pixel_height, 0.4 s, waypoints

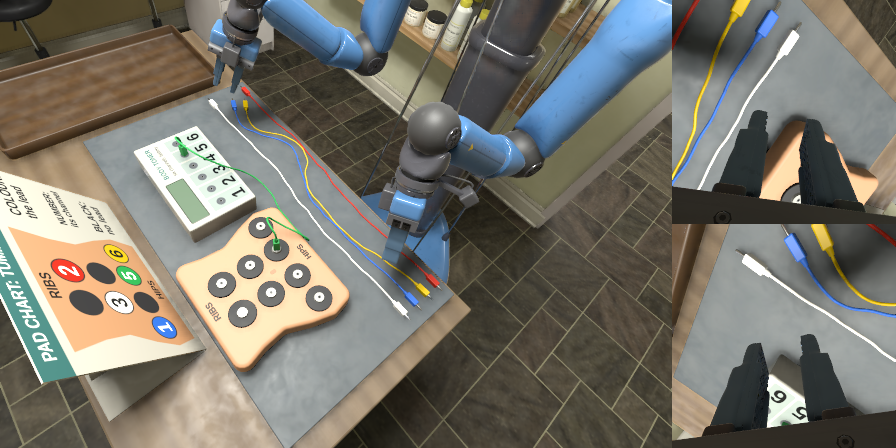R -183 550 714, -31 95 0, 94 31 -11, 28. L 172 553 307, -7 91 -41, -36 -40 -84, 28. Base. Camera 686, 11 84 53, 99 -12 0

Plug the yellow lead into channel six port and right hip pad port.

R240078107552491488500 L429266106490516452500 B500500500
